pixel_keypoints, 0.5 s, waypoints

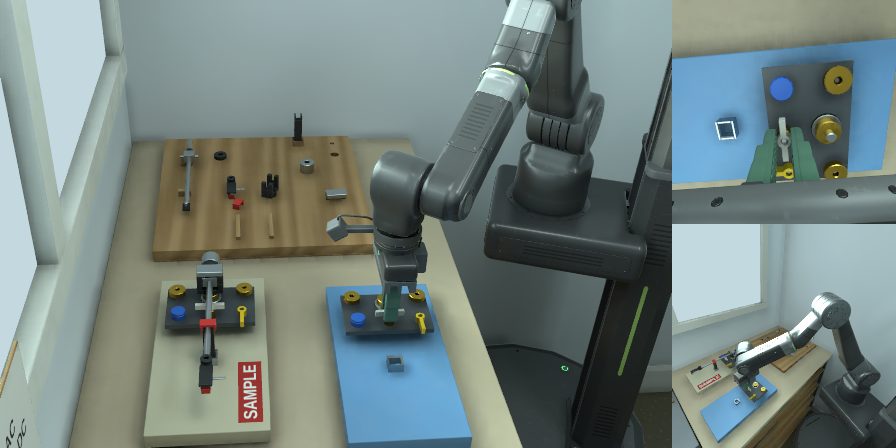R 81 129 1271, -4 83 55, -10 -55 83, 13. Base. Camera 888, 4 -83 -55

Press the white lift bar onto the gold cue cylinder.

R559526498553629503552617495 B500500500
